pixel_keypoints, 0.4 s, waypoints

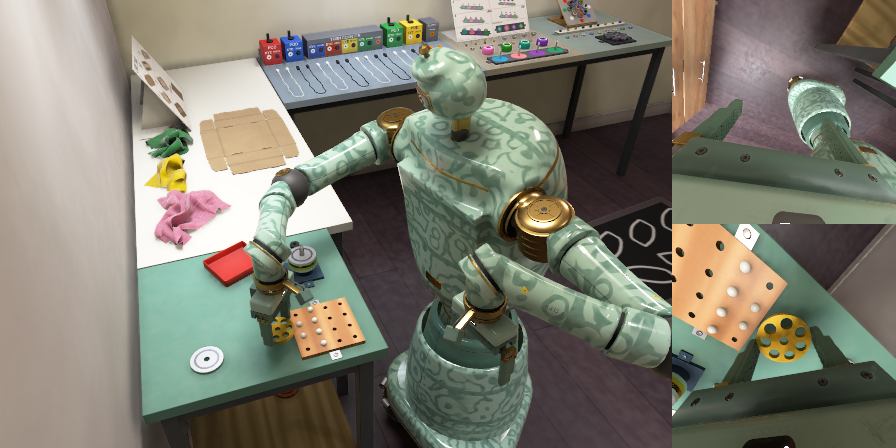R -126 221 1172, 3 81 59, -36 55 -75, 71. L 262 238 994, 11 77 62, -50 -50 71, 110. Base. Camera 924, -4 -81 -59

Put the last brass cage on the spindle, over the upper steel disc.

R438537506458587497430616516 L646627500
